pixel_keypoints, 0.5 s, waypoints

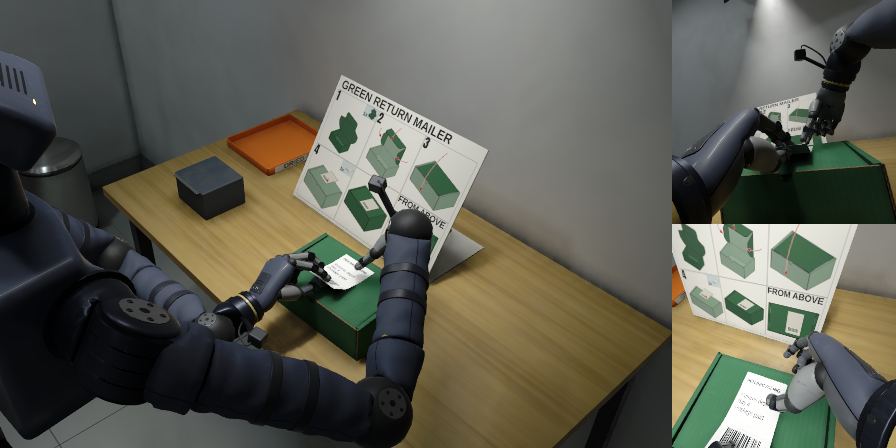R 74 68 1321, -56 47 69, 69 -21 70, 43, tips 15 7 124, 15 88 126, 7 43 75, -10 40 66, -21 39 60. L -26 102 1268, 79 10 60, -16 99 4, 0, tips 14 -44 123, 24 -52 124, 6 -58 124, -10 -43 56, -22 -42 50. Base. Camera 963, 1 -79 -61

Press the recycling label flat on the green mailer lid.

R578509499526559498549546501t500500500i500500500m500500500r500500500l500500500 L429576499t502490496i498508497m500504498r500500500l501501501 B500500500
